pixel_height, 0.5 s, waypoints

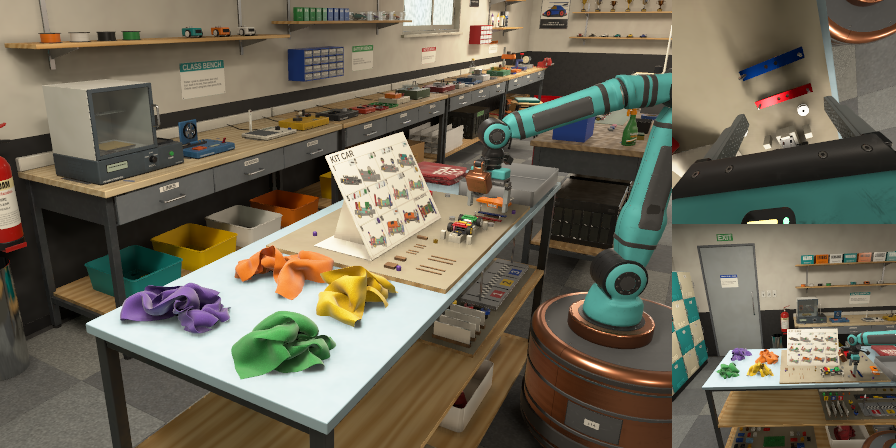R 471 550 1725, 0 100 0, 78 0 -62, 104. Base. Camera 618, 0 33 94, 100 0 0

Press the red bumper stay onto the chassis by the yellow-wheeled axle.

R487205062500487500500
